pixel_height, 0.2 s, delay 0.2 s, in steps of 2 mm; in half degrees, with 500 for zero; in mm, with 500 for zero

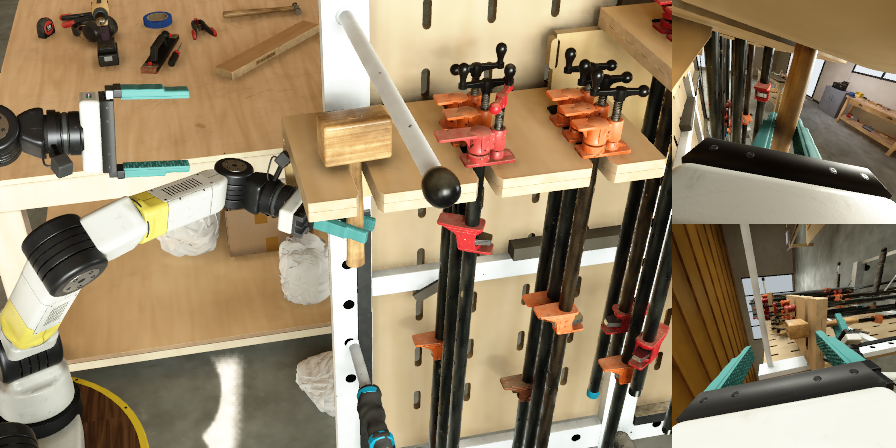R -244 648 1158, 96 12 26, -9 98 -16, 105. L 33 914 1266, 92 14 -37, -38 0 -93, 28. Camera 2256, -1 58 81, 100 2 0

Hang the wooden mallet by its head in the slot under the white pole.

R180129804 L363230668500500500490
